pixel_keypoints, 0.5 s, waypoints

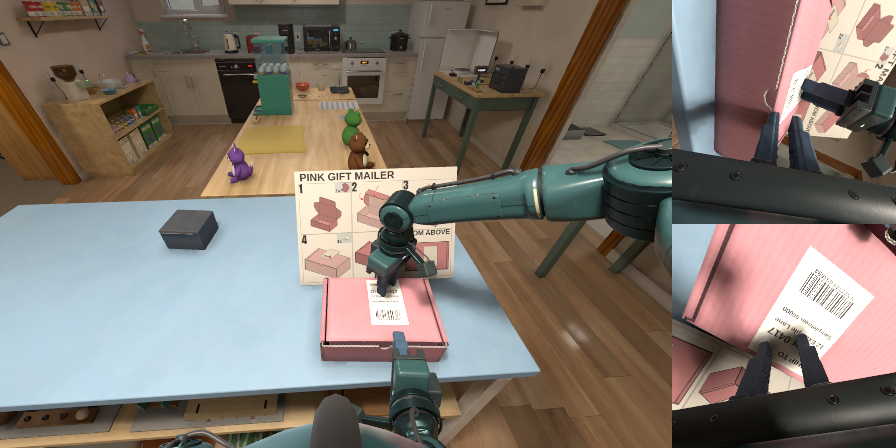R 116 139 610, 1 78 63, -69 46 -56, 29. L 117 222 500, 7 -31 95, -2 -95 -31, 12. Base. Head 0 39. Camera 585, 0 -78 -63

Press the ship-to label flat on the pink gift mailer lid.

R556534507557580509542601503 L566790557556688545555711546
